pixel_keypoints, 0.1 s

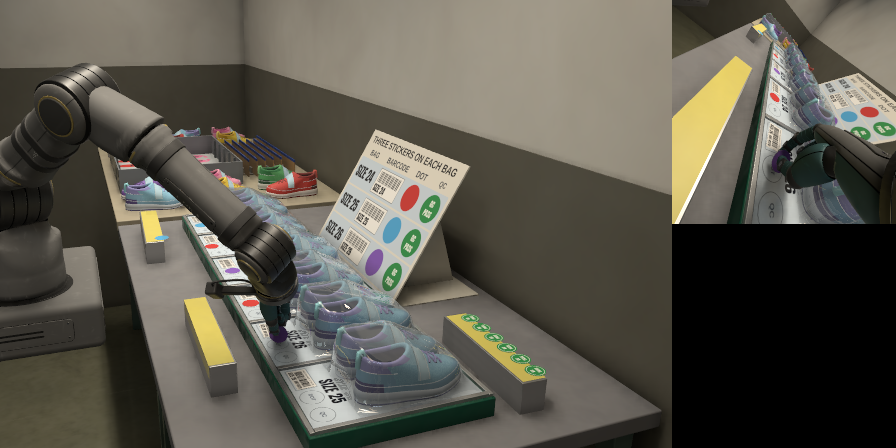R -92 176 1049, 0 94 35, 12 -35 93, 0, tips 16 50 96, 18 67 106, 5 37 62. Base. Camera 505, 1 -95 -30

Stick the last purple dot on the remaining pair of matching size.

R438562500439672498441661502t500501499i500500500m500500500 B500500500
